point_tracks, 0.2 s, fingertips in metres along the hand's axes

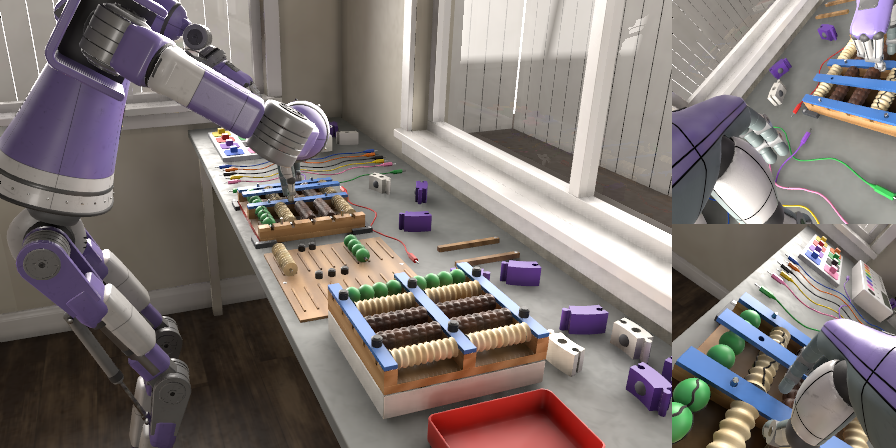R -115 -73 1582, 1 92 39, -32 -37 87, 17, tips 15 24 124, 15 70 126, 6 44 73, -10 40 66. L -264 -302 1776, 1 92 39, -98 -7 19, 61, tips 15 -9 124, 21 -85 125, 4 -85 125, -12 -85 122. Base. Camera 611, -1 -92 -39
0: (285.3, 144.8, 1.535)
1: (289.3, 195.5, 1.566)
2: (285.4, 190.4, 1.599)
3 thumb: (0.015, 0.024, 0.124)
4 index: (0.015, 0.070, 0.126)
5 middle: (0.006, 0.044, 0.073)
6 ring: (-0.010, 0.040, 0.066)
10: (234.4, 66.9, 1.729)
11: (223.5, 111.2, 1.784)
12: (251.7, 112.3, 1.769)
13 thumb: (0.015, -0.009, 0.124)
14 index: (0.021, -0.085, 0.125)
15 middle: (0.004, -0.085, 0.125)
16 ring: (-0.012, -0.085, 0.122)
base: (0.000, 0.000, 0.000)

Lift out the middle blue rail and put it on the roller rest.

0: (285.6, 150.1, 1.542)
1: (289.5, 200.4, 1.572)
2: (285.6, 195.3, 1.605)
5 middle: (0.006, 0.044, 0.074)
10: (234.4, 66.9, 1.730)
11: (223.4, 111.2, 1.784)
12: (251.8, 112.3, 1.769)
16 ring: (-0.012, -0.084, 0.122)
